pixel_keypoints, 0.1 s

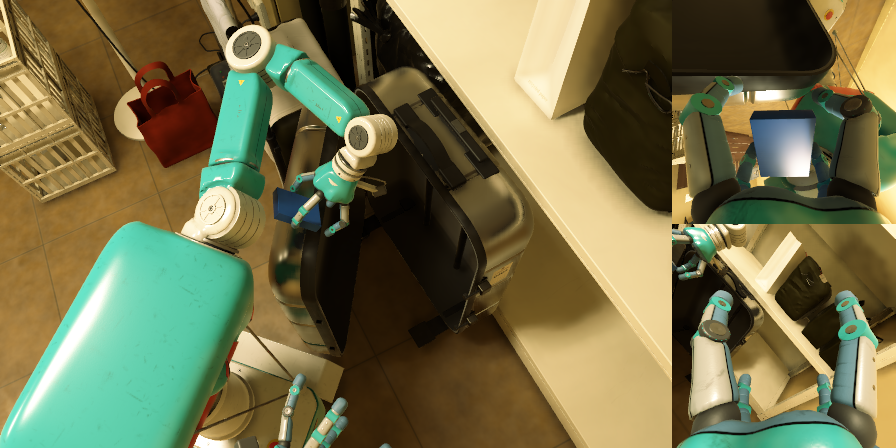R 6 259 750, 62 -70 35, 78 54 -31, 126, tips 0 -73 123, 72 0 123, 0 72 123, -72 0 123. L -45 -20 1072, -49 60 63, 68 72 -16, 85, tips 0 47 123, 61 0 122, 0 -51 123, -51 0 123. Camera 1724, -11 -44 -89

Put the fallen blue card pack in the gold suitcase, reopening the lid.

R445881500 L525426482514512491484462495t500501500i487500502m500541490r541500490
